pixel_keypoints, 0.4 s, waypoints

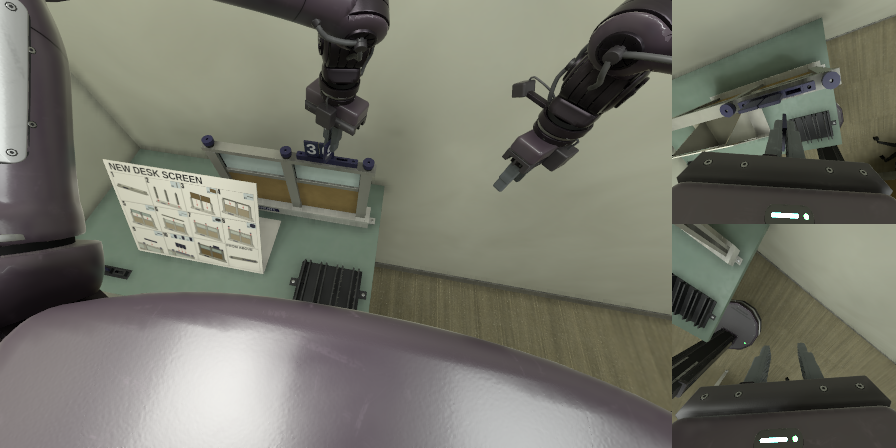R 351 -90 518, 1 48 88, 87 -44 23, 38. L -10 -175 560, -11 46 88, 83 54 -17, 5. Base. Camera 771, 0 -48 -88

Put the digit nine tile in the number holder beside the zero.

R715363500 L515303523507379517504370521 B500500500
